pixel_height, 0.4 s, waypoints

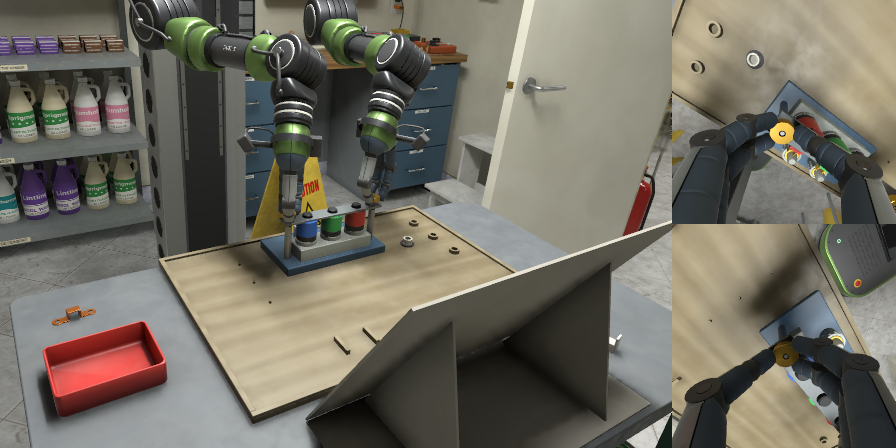R -49 405 834, -1 100 6, -3 -6 100, 14, tips 0 -16 144, 12 16 146, -12 14 146. L 97 405 924, 0 100 1, -46 2 -89, 15, tips 0 17 145, 12 -15 146, -12 -15 146. Base. Camera 523, 3 45 89, 100 -7 0

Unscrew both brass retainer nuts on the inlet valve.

R288209119499438499486t500516493i500487494m500489496 L373192119498433499486t500483492i500512495m500513495 B500500500
